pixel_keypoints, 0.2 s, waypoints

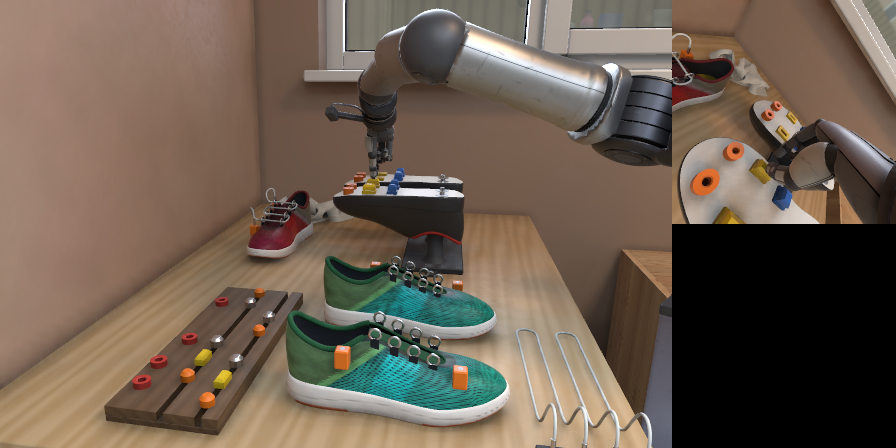R 79 -106 1137, -2 96 27, 21 -26 94, 4, tips 14 28 104, 13 53 105, 6 37 63, -8 34 55. Base. Camera 382, 0 -96 -27

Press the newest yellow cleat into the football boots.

R539341504537431500538427506t497494502i500500500m500500500r501500500 B500500500
